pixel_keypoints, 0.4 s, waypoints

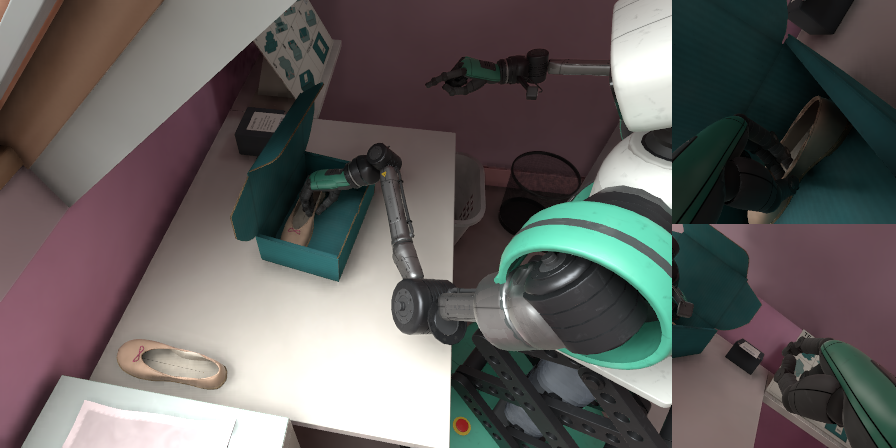R 276 -324 1122, -66 46 60, -75 -43 -49, 0, tips 33 78 94, 29 110 121, 6 40 64, -10 38 59, -22 37 55. L -48 -37 1060, -31 76 57, 90 42 -7, 2, tips 16 -39 124, 21 -58 125, 5 -55 124, -13 -52 122, -27 -54 109. Base. Camera 1539, -2 -62 -78

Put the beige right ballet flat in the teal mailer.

R647261500610313502604304498t500500500i500499500m500500500r500499501l500500500 L494413500487481499471469501t499515500i500487501m500487501r500483500l500485500 B500500500
